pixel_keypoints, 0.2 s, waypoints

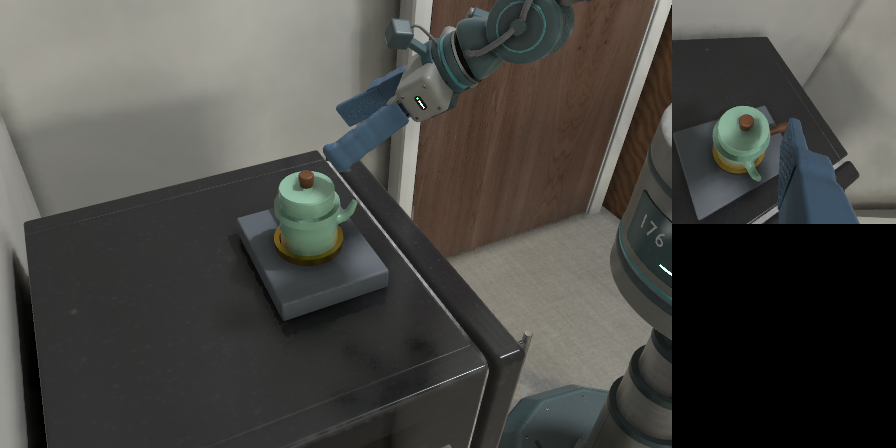R 17 -139 796, -75 27 61, 29 -68 67, 90. Base. Camera 635, 0 -77 -64

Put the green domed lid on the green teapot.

done
